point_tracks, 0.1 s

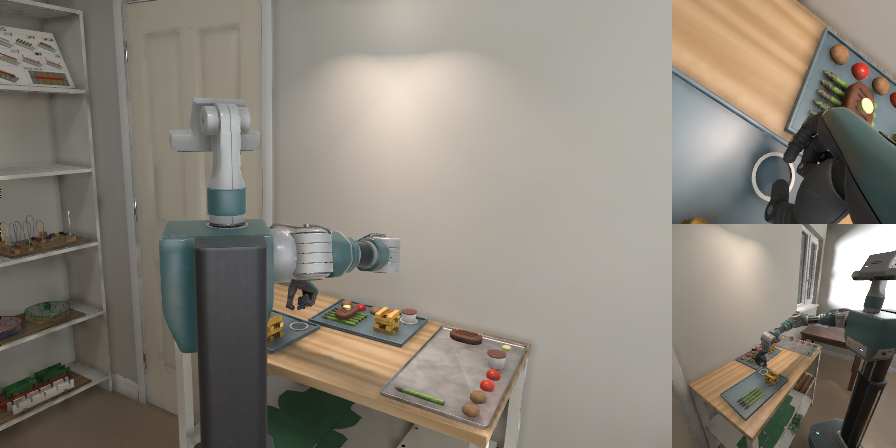R -130 283 1611, -22 98 0, 57 13 81, 9, tips 17 30 107, 18 64 108, 6 43 74, -10 41 65, -22 39 58. Base. Camera 691, 3 -98 -22
0: (302.9, 274.1, 1.612)
1: (291.9, 310.4, 1.600)
2: (297.6, 310.3, 1.623)
3: (0.017, 0.030, 0.107)
4: (0.018, 0.064, 0.108)
5: (0.006, 0.043, 0.074)
6: (-0.010, 0.041, 0.065)
7: (-0.022, 0.039, 0.058)
base: (0.000, 0.000, 0.000)

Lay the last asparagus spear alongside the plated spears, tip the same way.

0: (321.8, 277.6, 1.582)
1: (311.3, 314.7, 1.570)
2: (316.7, 314.4, 1.593)
5: (0.006, 0.044, 0.074)
6: (-0.010, 0.040, 0.066)
7: (-0.021, 0.039, 0.059)
